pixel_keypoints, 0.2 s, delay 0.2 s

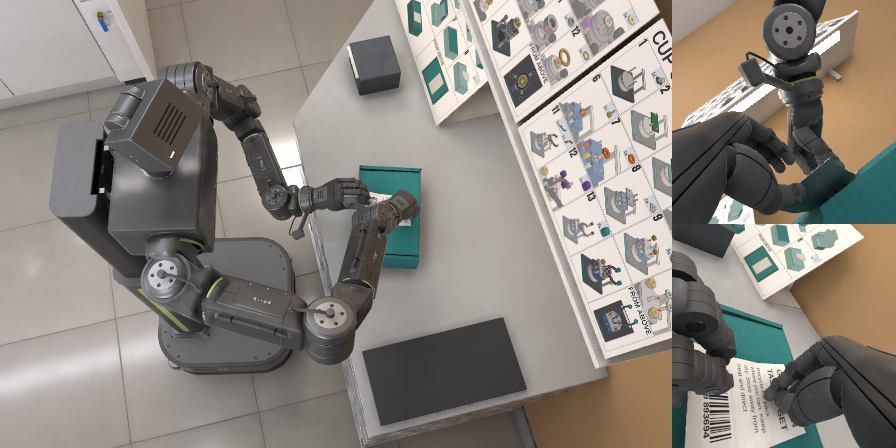R 147 -32 1559, 7 28 96, 68 -71 16, 0, tips 12 43 99, 21 38 104, 3 37 103, -10 42 102, -23 44 92. L 64 -49 1539, 94 11 34, -35 31 88, 19, tips 13 -23 104, 18 -55 105, 4 -55 105, -11 -56 102, -23 -57 92. Base. Camera 1534, -1 -35 -94

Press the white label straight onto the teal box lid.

R561455504556486503564474504t495494502i501503501m500503502r500501500l500500500 L473458501518471499524464503t500500500i500500500m500500500r500500500l500500500 B500500500
